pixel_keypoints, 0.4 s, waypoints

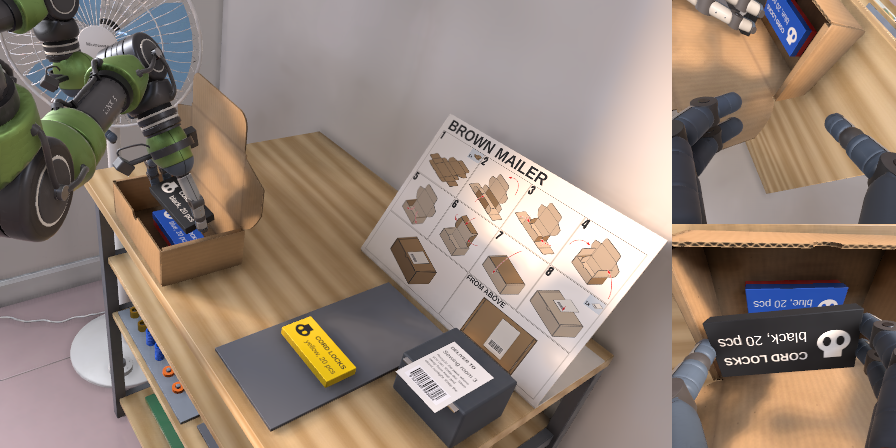R -260 -40 970, -6 65 75, -64 -60 47, 115, tips 0 -66 146, 12 66 147, -12 66 147. L -396 -188 1070, 64 74 19, -70 46 55, 69, tips 0 44 145, 12 -43 147, -12 -43 147. Base. Camera 1433, 15 -82 -56

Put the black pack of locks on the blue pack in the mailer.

R339399575358515549331459555t500509502i500492502m500493502 L239271500274368501299326498t500500500i500500500m500500500 B500500500
